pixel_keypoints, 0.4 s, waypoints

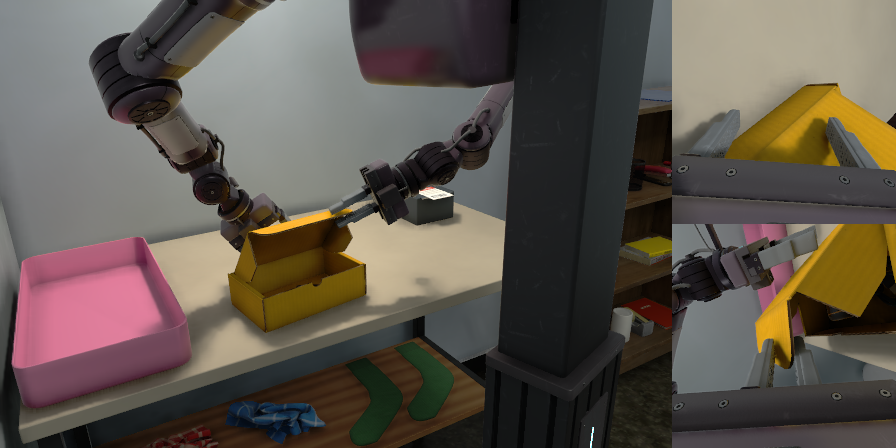R 6 -16 1007, -88 47 -6, 42 83 36, 19. L -118 53 1120, 55 62 56, 82 -53 -22, 91. Base. Camera 500, -5 -94 -33

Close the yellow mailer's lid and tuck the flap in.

R525445395470494460481515449 L405483500 B500500500
